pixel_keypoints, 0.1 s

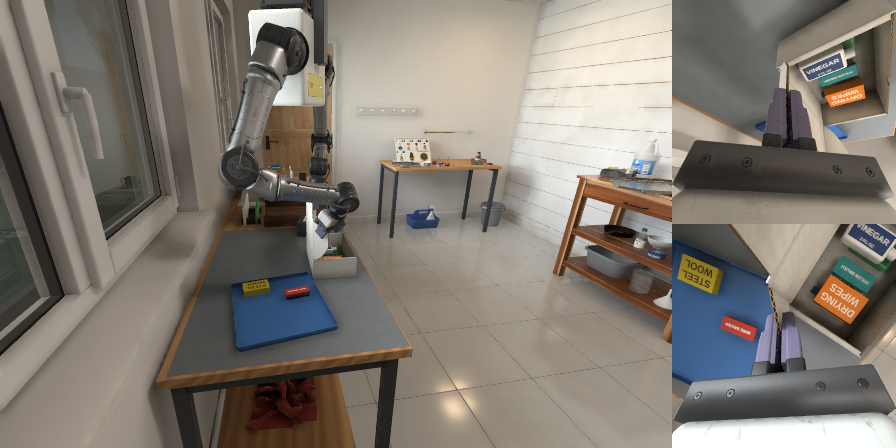R -49 28 1085, -47 63 62, 62 -27 74, 2. L -94 -74 1359, -12 98 17, 86 19 -48, 2. Base. Camera 605, 2 -94 -35

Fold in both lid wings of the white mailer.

R504474514486510508487509502 L482432495479473498478473495 B500500500
